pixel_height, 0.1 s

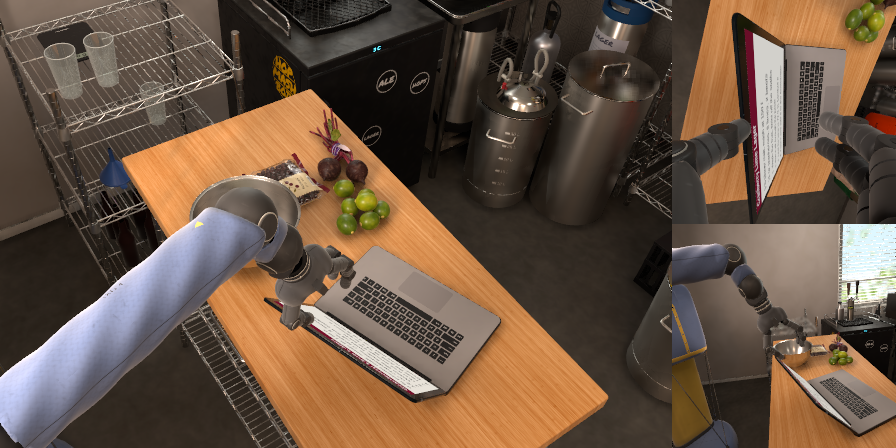R 6 1005 768, 26 90 34, 60 -43 67, 70, tips 0 -47 176, 15 46 178, -15 46 178. Camera 1289, 2 73 69, 100 -3 0

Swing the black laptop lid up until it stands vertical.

R330312277499497498501t500499500i500500500m500500500
